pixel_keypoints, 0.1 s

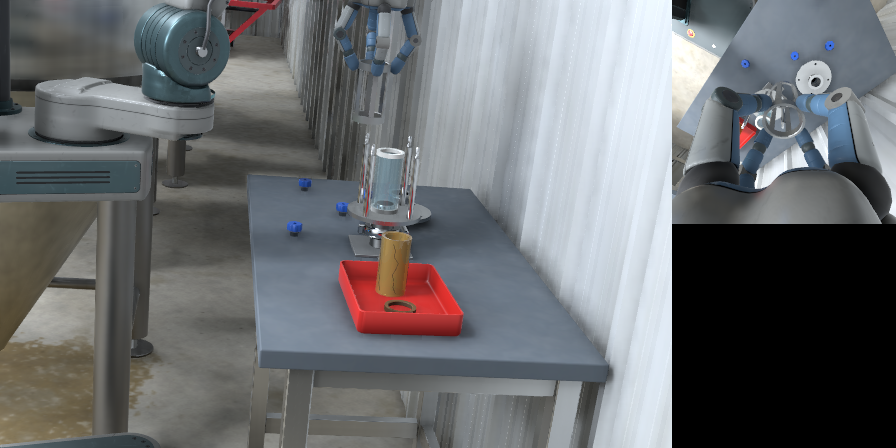R 67 -279 1751, -10 94 31, 99 6 12, 51, tips 0 -35 157, 35 0 157, 0 35 158, -36 0 157. Camera 577, 10 -95 -31

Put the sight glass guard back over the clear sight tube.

R559144469534248470567252469t500512496i480500492m500479492r518500493
